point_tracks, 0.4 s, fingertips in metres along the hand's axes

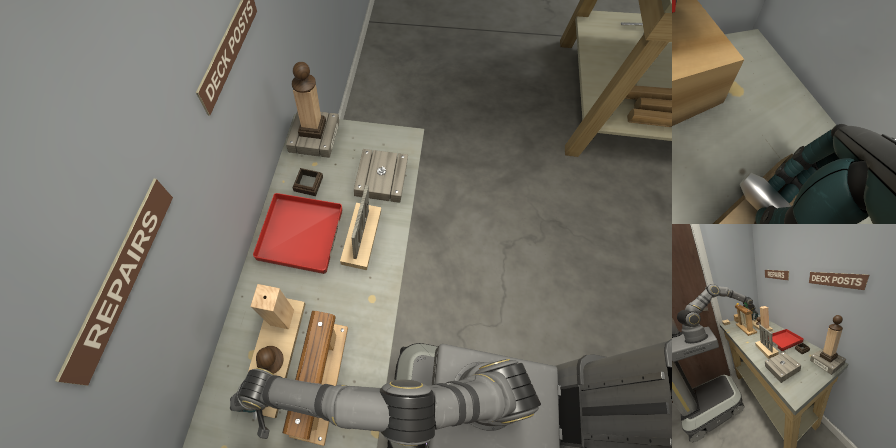R -199 455 977, 32 51 80, -95 13 29, 14, tips 12 26 105, 17 52 106, 3 52 105. Base. Camera 1879, -8 -45 -89
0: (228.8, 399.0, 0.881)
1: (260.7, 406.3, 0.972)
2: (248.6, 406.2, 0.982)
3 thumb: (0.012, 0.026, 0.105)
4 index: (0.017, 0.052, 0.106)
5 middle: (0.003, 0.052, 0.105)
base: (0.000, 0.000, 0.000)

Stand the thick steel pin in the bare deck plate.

0: (226.0, 398.3, 0.864)
1: (256.2, 405.8, 0.957)
2: (248.9, 405.7, 0.963)
3 thumb: (0.014, 0.043, 0.099)
4 index: (0.017, 0.040, 0.102)
5 middle: (0.004, 0.046, 0.103)
